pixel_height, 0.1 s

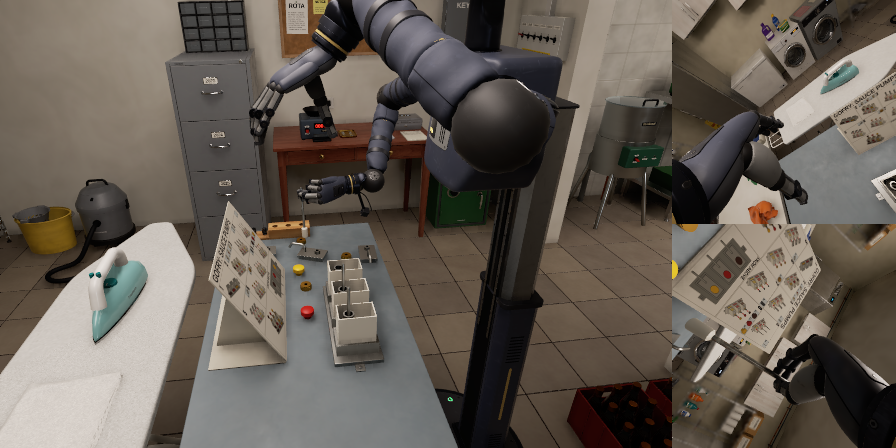R -114 541 1257, -90 9 42, -42 0 -91, 3, tips 15 36 124, 24 55 125, 7 54 125, -9 40 59, -20 38 56. L -69 196 706, 0 100 0, 99 0 11, 96, tips 15 12 123, 21 -106 124, 4 -106 125, -13 -107 122, -28 -104 102. Base. Camera 807, -1 46 89, 100 2 0

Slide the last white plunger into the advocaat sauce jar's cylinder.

R310195279501503501497t501513496i499495498m499494497r500500499l501500500 L296132611 B500500500
